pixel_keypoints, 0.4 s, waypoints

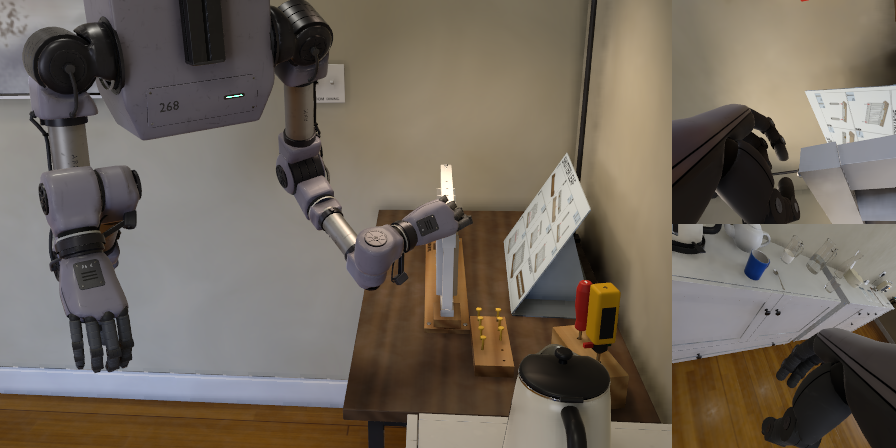R -316 175 1057, -8 89 45, 52 42 -74, 44, tips 15 17 124, 23 76 125, 5 77 126, -13 77 121, -34 76 109. L 242 -14 1600, 38 -26 89, -85 27 44, 9, tips 15 -29 108, 22 -63 109, 5 -43 74, -11 -40 65, -27 -37 59. Base. Camera 853, -3 -93 -37

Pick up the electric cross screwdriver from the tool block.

R271574500269668498283702502t500499500i500500500m500501500r500500500l500499500 L595475462603469467620465466t500500500i500500500m500500499r500500500l500500500 B500500500
